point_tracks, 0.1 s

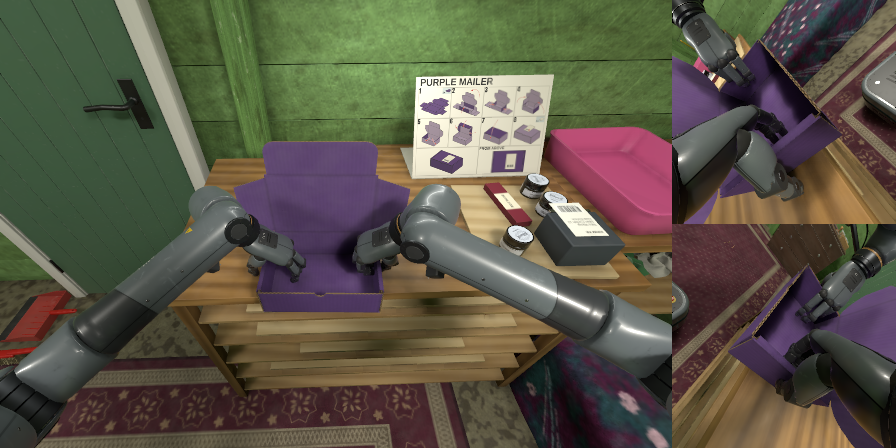R 93 96 657, 20 50 85, -98 6 19, 5, tips 17 40 121, 25 62 123, 6 62 122, -14 43 57. L -138 111 675, -17 58 79, -99 -8 -15, 68, tips 16 -5 123, 27 -90 124, 6 -89 125, -13 -40 67. Base. Head 0 45. Camera 581, 0 -71 -71
0: (372.3, 242.8, 0.556)
1: (382.9, 266.6, 0.655)
2: (371.5, 266.9, 0.659)
3: (0.017, 0.040, 0.121)
4: (0.025, 0.062, 0.123)
5: (0.006, 0.062, 0.122)
6: (-0.014, 0.043, 0.057)
10: (274.3, 243.9, 0.579)
11: (253.9, 270.8, 0.668)
12: (293.4, 273.1, 0.681)
13: (0.016, -0.005, 0.123)
14: (0.027, -0.090, 0.124)
15: (0.006, -0.089, 0.125)
16: (-0.013, -0.040, 0.067)
base: (0.000, 0.000, 0.000)
head: (0.001, 0.785)

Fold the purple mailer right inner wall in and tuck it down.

0: (375.3, 241.6, 0.554)
1: (380.4, 266.1, 0.656)
2: (371.2, 266.1, 0.658)
3: (0.021, 0.063, 0.111)
4: (0.024, 0.054, 0.120)
5: (0.006, 0.050, 0.118)
6: (-0.013, 0.043, 0.057)
10: (275.8, 248.0, 0.588)
11: (253.0, 273.7, 0.675)
12: (293.6, 276.7, 0.690)
14: (0.029, -0.097, 0.124)
15: (0.006, -0.088, 0.124)
